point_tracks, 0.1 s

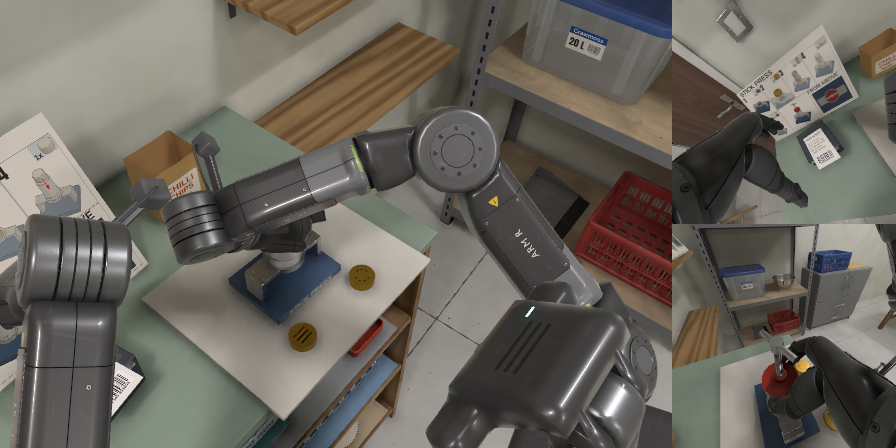R -83 -10 914, -12 7 99, 98 -13 13, 53, tips 14 13 124, 24 81 125, 6 81 125, -10 42 56, -22 41 51. L -281 108 642, -1 65 76, 87 37 -31, 96, tips 15 12 123, 21 -106 124, 4 -106 125, -13 -107 122, -28 -104 102. Base. Camera 858, 2 -65 -76
0: (282.5, 208.7, 0.795)
1: (255.3, 219.2, 0.909)
2: (303.8, 213.0, 0.918)
3: (0.014, 0.013, 0.124)
4: (0.024, 0.081, 0.125)
5: (0.006, 0.081, 0.125)
6: (-0.010, 0.042, 0.056)
7: (-0.022, 0.041, 0.051)
10: (25.3, 255.4, 0.551)
11: (109.4, 349.7, 0.624)
12: (27.9, 302.6, 0.660)
13: (0.015, 0.012, 0.123)
14: (0.021, -0.106, 0.124)
15: (0.004, -0.106, 0.125)
16: (-0.013, -0.107, 0.122)
17: (-0.028, -0.104, 0.102)
base: (0.000, 0.000, 0.000)

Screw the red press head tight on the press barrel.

0: (282.4, 208.8, 0.794)
1: (259.9, 218.7, 0.909)
2: (298.7, 213.7, 0.916)
3: (0.016, 0.020, 0.124)
4: (0.023, 0.077, 0.125)
5: (0.006, 0.077, 0.124)
6: (-0.010, 0.043, 0.056)
7: (-0.021, 0.041, 0.051)
10: (25.4, 255.2, 0.551)
11: (109.6, 349.6, 0.623)
12: (28.0, 302.5, 0.659)
